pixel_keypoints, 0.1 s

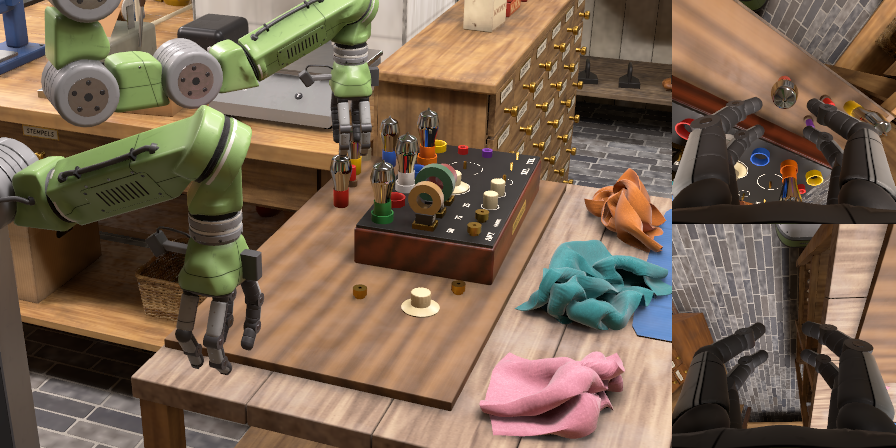R -134 145 1257, 0 90 43, 38 -40 84, 40, tips 18 -28 146, 18 28 146, -18 28 146, -18 -28 146. L 26 -147 1903, 0 90 43, -15 -42 89, 49, tips 19 33 147, 18 -32 146, -18 -32 147, -18 32 147. Base. Camera 821, 0 -90 -43

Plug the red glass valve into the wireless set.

R381547500373703498399663501t500500500i500500500m500500500r500500500 L514282501510368502517390500t500500500i500500500m500500500r500500500 B500500500
